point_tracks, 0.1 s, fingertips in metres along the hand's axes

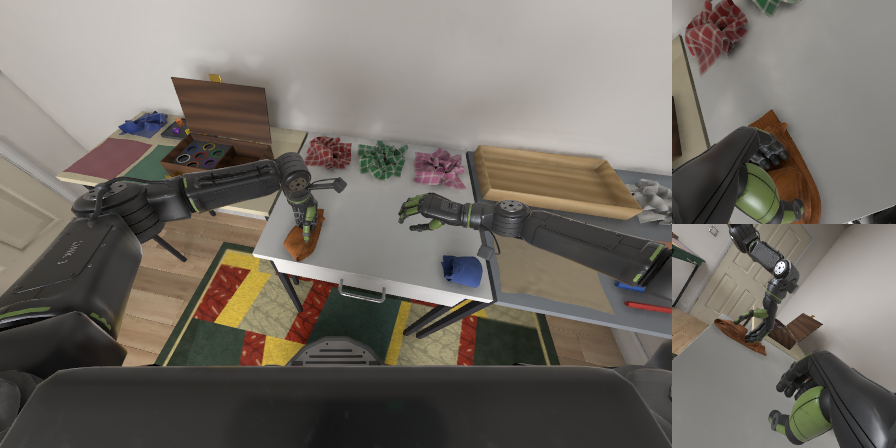R 201 -2 624, -45 32 84, -78 -60 -18, 24, tips 15 27 124, 21 66 125, 4 66 125, -13 67 122, -27 68 110. L -78 21 654, -5 90 44, -8 43 -90, 54, tips 15 -12 124, 21 -81 125, 4 -81 125, -13 -83 122, -27 -84 110. Base. Head 0 55. Camera 1362, 0 -57 -82
0: (444.1, 205.7, 0.523)
1: (413.0, 226.9, 0.628)
2: (401.6, 217.3, 0.620)
3 thumb: (0.015, 0.027, 0.124)
4 index: (0.021, 0.066, 0.125)
5 middle: (0.004, 0.066, 0.125)
6 ring: (-0.013, 0.067, 0.122)
7 little: (-0.027, 0.068, 0.110)
10: (308.1, 190.8, 0.601)
11: (305.8, 236.6, 0.620)
12: (310.6, 224.8, 0.687)
13 thumb: (0.015, -0.012, 0.124)
14 index: (0.021, -0.081, 0.125)
15 middle: (0.004, -0.081, 0.125)
16 ring: (-0.013, -0.083, 0.122)
17 little: (-0.027, -0.084, 0.110)
base: (0.000, 0.000, 0.000)
head: (-0.002, 0.961)

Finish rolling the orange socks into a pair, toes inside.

0: (444.0, 205.7, 0.523)
1: (412.9, 226.9, 0.628)
2: (401.5, 217.3, 0.620)
4 index: (0.021, 0.065, 0.125)
6 ring: (-0.012, 0.067, 0.122)
7 little: (-0.027, 0.069, 0.110)
10: (315.8, 193.3, 0.599)
11: (315.8, 239.5, 0.615)
12: (318.0, 227.2, 0.685)
13 thumb: (0.015, -0.011, 0.124)
14 index: (0.021, -0.083, 0.125)
15 middle: (0.004, -0.084, 0.125)
17 little: (-0.027, -0.083, 0.110)
base: (0.000, 0.000, 0.001)
head: (-0.004, 0.961)
